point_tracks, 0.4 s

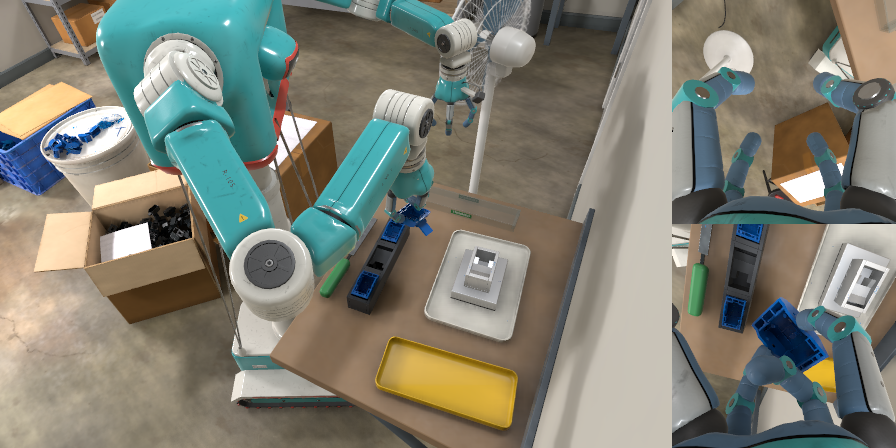R 133 -28 818, 17 57 80, 61 57 -54, 71, tips 0 -102 103, 23 0 125, 0 -17 79, -22 0 125. L 287 -257 1154, 11 70 70, -23 71 -67, 64, tips 0 39 123, 39 0 123, 0 -39 123, -39 0 123. Base. Camera 813, -10 -68 -72
0: (405.7, 161.6, 0.722)
1: (391.7, 193.5, 0.843)
2: (427.5, 221.8, 0.794)
3: (0.000, -0.102, 0.103)
4: (0.023, 0.000, 0.125)
5: (0.000, -0.017, 0.079)
6: (-0.022, 0.000, 0.125)
10: (451.9, 76.9, 1.070)
11: (447.6, 130.5, 1.126)
12: (449.8, 112.0, 1.182)
13: (0.000, 0.039, 0.123)
14: (0.039, 0.000, 0.123)
15: (0.000, -0.039, 0.123)
16: (-0.039, 0.000, 0.123)
base: (0.000, 0.000, 0.000)

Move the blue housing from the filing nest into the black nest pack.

0: (378.0, 192.1, 0.749)
1: (383.3, 202.6, 0.875)
2: (393.4, 245.3, 0.832)
3: (0.000, -0.102, 0.102)
4: (0.011, 0.000, 0.122)
5: (0.000, -0.017, 0.080)
6: (-0.011, 0.000, 0.122)
14: (0.038, 0.000, 0.123)
